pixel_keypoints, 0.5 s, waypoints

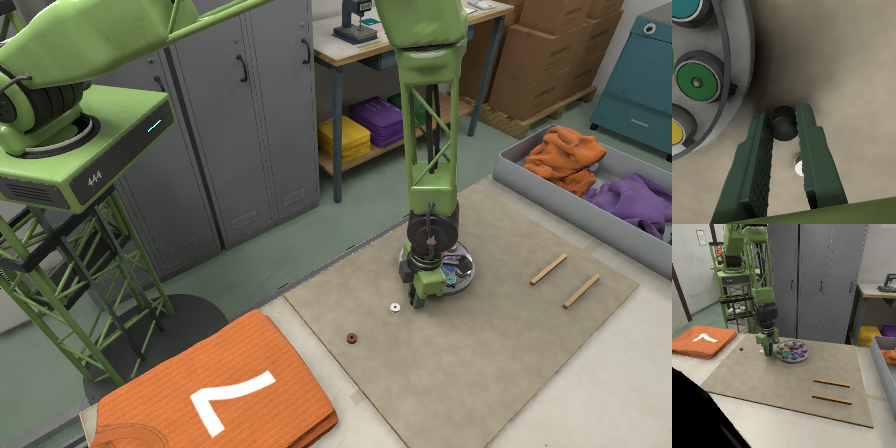R 174 170 880, 0 73 68, 21 67 -71, 20. Base. Camera 741, -1 -73 -68

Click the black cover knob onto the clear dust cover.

R594519466583571465588587473 B500500500
